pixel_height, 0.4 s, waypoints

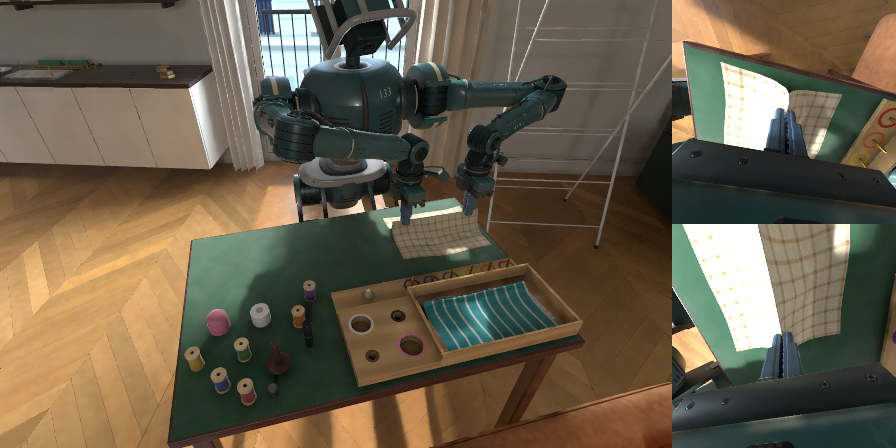R 171 607 811, 1 100 0, 23 0 -97, 2. L 349 607 847, 0 100 -1, 23 -1 -97, 2. Base. Camera 666, -2 61 80, 100 3 0

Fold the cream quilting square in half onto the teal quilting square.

R406205105500500500502 L470196104500500500501 B500500500
